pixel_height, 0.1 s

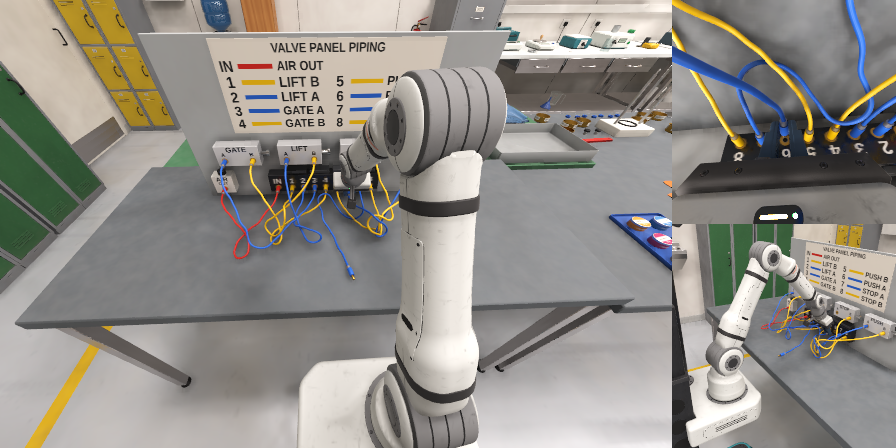R 44 523 661, -3 85 53, -100 -1 -4, 13. Base. Head -3 46. Camera 597, 0 72 70, 100 0 0

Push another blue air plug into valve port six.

R348189074500499500488 B500500500
